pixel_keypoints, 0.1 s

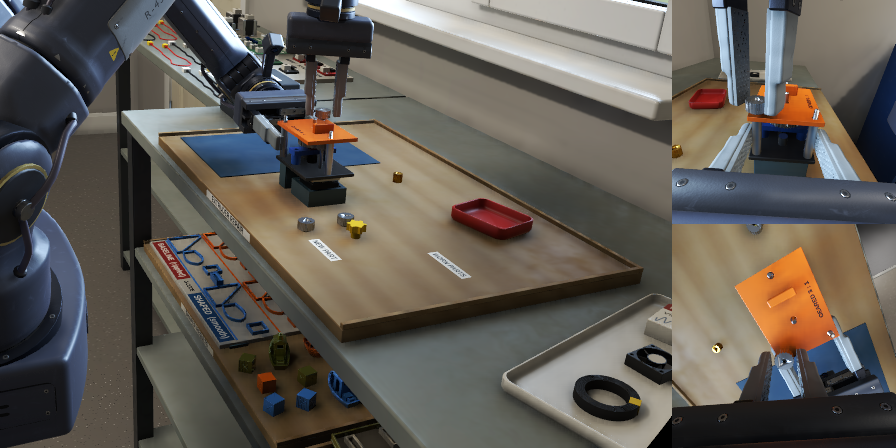R -17 -161 1104, -8 92 38, -99 -5 -10, 26. L -47 -118 1111, 44 50 -75, -89 11 -45, 65. Camera 405, 8 -92 -39

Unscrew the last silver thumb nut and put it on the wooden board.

R494191500494325497480322503 L432322501440375503489370499
